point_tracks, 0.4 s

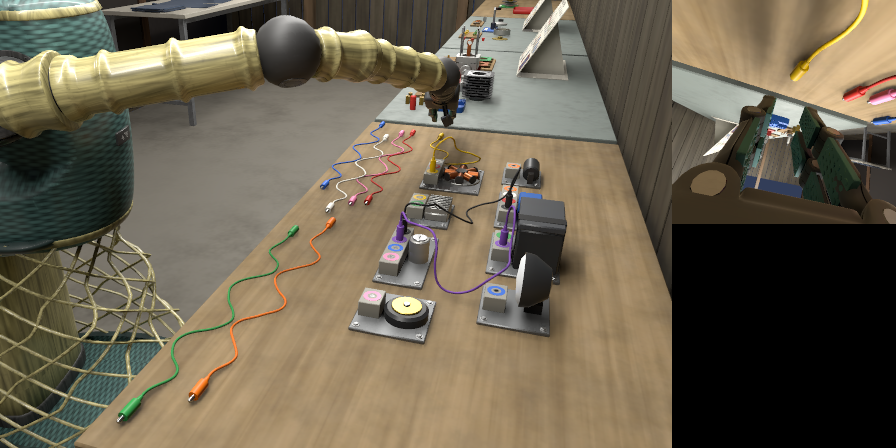R 286 -300 1572, 20 17 97, -97 -12 22, 30. Base. Camera 501, 0 -90 -44
0: (441.3, 93.5, 1.456)
1: (451.9, 111.2, 1.566)
2: (433.1, 109.8, 1.577)
base: (0.000, 0.000, 0.000)

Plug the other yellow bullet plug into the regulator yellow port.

0: (434.3, 100.7, 1.469)
1: (448.5, 118.4, 1.574)
2: (433.1, 116.6, 1.588)
